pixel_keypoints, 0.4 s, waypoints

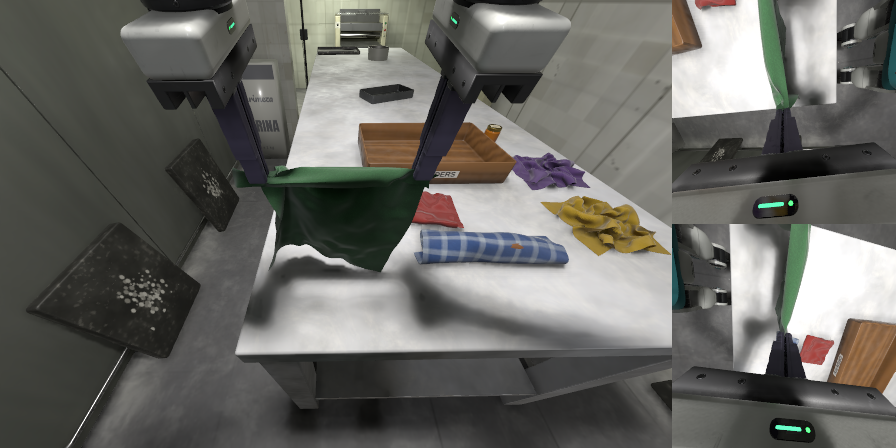R 119 -76 303, 0 57 82, 0 -82 57, 2. L -107 -71 303, 1 57 82, 1 82 -57, 2. Base. Head 0 45. Camera 429, 0 -71 -71

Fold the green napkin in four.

R662246285604436362600420358 L356259294407443366410427363 B500500500 E499500
